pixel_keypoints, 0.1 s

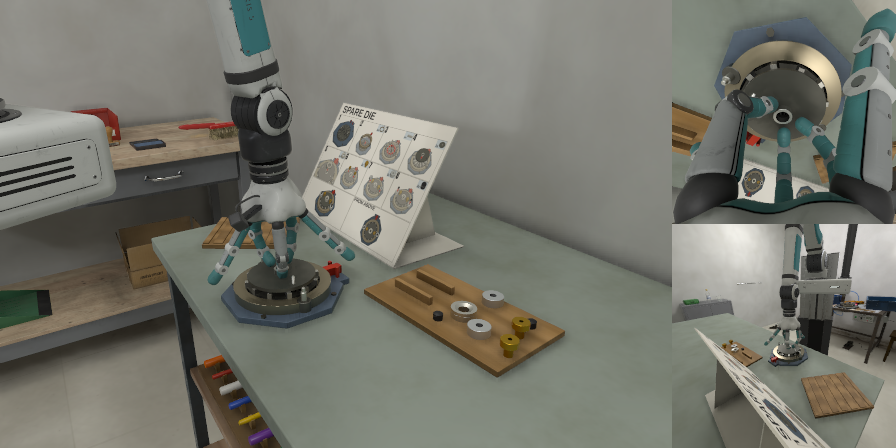R -93 64 841, 6 91 42, -23 -40 89, 32, tips 0 -25 147, 107 -35 134, 14 19 147, -14 19 147, -111 -36 131. Base. Camera 433, -3 -93 -37

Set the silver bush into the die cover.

R435444494445555497441535492t500501500i504499496m500500500r499501501l497499497 B500500500
